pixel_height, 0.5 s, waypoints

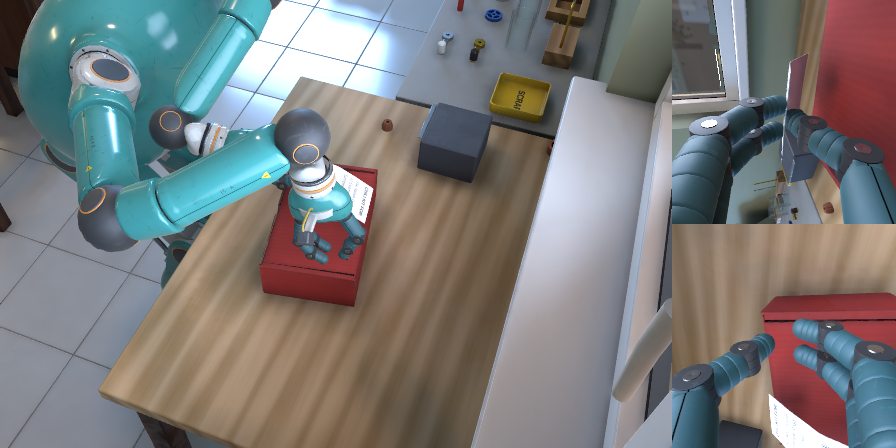R -3 860 641, 17 99 -4, -96 17 20, 14, tips 0 -16 145, 12 15 147, -12 15 147. L -41 846 785, 94 28 -18, -27 96 6, 0, tips 0 8 146, 12 -5 147, -12 -7 147. Base. Camera 1000, 0 78 63, 100 0 0

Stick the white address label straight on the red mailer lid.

R332250140500500500501t500500500i500500500m500500500 L304181154500501500500t500497499i500502499m500502499 B500500500
